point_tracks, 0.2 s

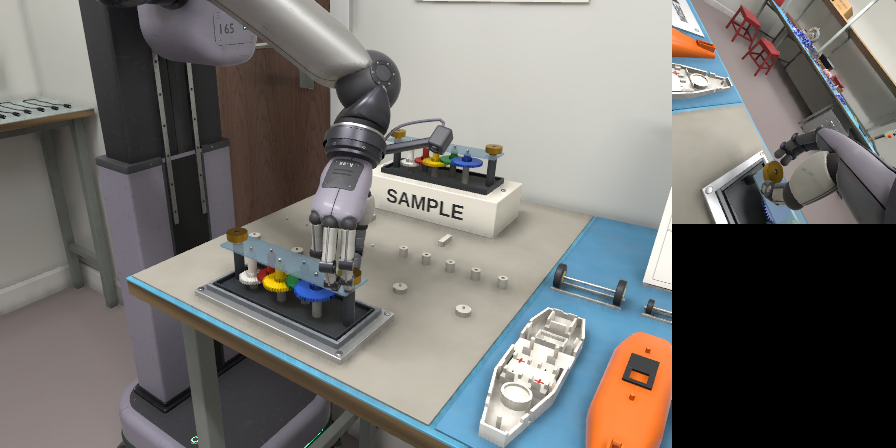R 13 49 548, 0 92 40, -35 37 -86, 29, tips 12 19 104, 20 60 105, 6 61 105, -8 33 55. Base. Camera 342, 0 -92 -40
0: (348.1, 158.9, 0.501)
1: (355.0, 260.1, 0.570)
2: (339.2, 281.6, 0.527)
3: (0.012, 0.019, 0.104)
4: (0.020, 0.060, 0.105)
5: (0.006, 0.061, 0.105)
6: (-0.008, 0.033, 0.055)
base: (0.000, 0.000, 0.000)

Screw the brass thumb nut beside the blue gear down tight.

0: (348.4, 158.3, 0.502)
1: (348.8, 258.5, 0.573)
2: (346.5, 281.2, 0.528)
3: (0.012, 0.018, 0.104)
